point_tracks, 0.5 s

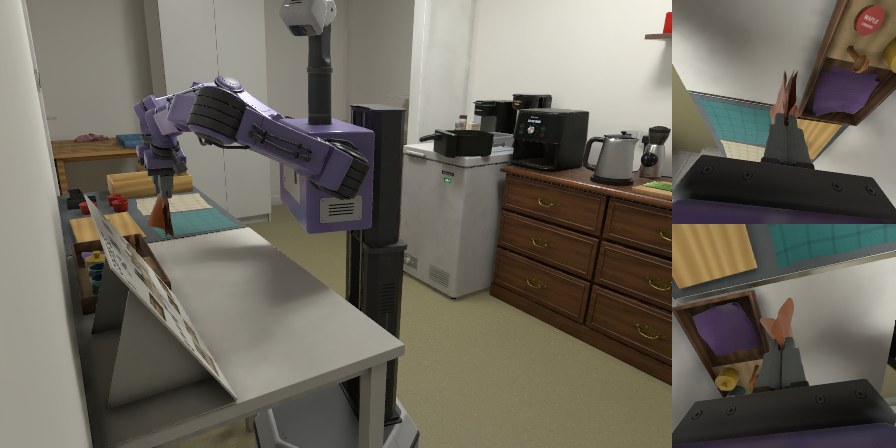R -497 -101 1331, -1 95 31, 86 -15 48, 6. L -457 -85 1265, -21 77 60, -86 15 -49, 3. Base. Camera 503, 1 -95 -31
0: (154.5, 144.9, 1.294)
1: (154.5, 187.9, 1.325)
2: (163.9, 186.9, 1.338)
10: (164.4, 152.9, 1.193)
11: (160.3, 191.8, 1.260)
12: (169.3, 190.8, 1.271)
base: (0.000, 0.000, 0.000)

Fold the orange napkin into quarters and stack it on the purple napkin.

0: (125.7, 166.5, 1.272)
1: (133.6, 208.9, 1.312)
2: (141.9, 206.7, 1.322)
10: (133.3, 176.9, 1.170)
11: (137.8, 214.2, 1.246)
12: (146.0, 212.0, 1.255)
